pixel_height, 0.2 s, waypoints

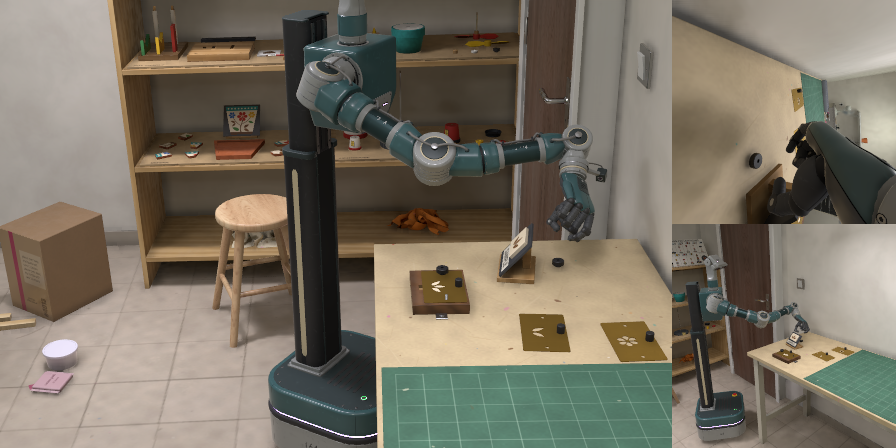R 464 893 1934, -54 81 -22, 40 1 -92, 24, tips 17 20 106, 17 74 108, 7 44 74, -10 40 66, -21 39 60. Base. Camera 960, -1 40 92, 100 4 0

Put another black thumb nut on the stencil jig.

R555251033499501501499t500501500i500500499m500500499r500500500l500500500 B500500499
